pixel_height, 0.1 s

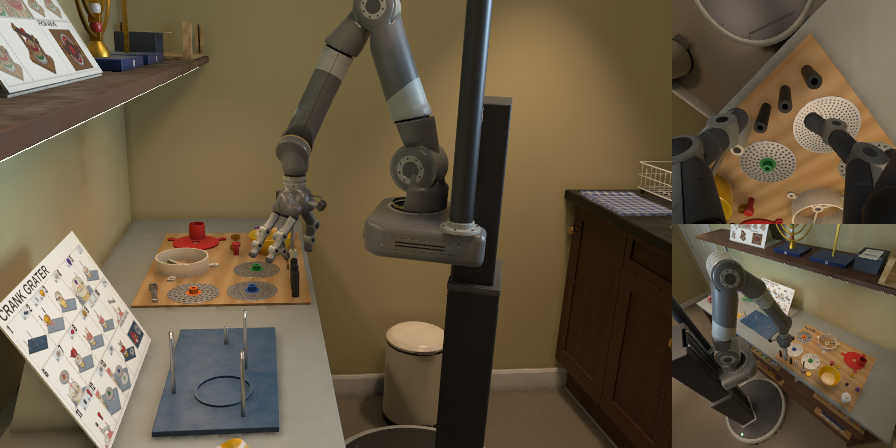R -96 548 1615, 1 100 0, -64 1 -77, 62, tips 0 -52 176, 30 124 157, 0 33 178, -30 124 157. Base. Camera 672, 1 28 96, 100 -3 0

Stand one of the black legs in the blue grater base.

R293252114500501501485t500512500i500500500m500495500r500500500 B500500500
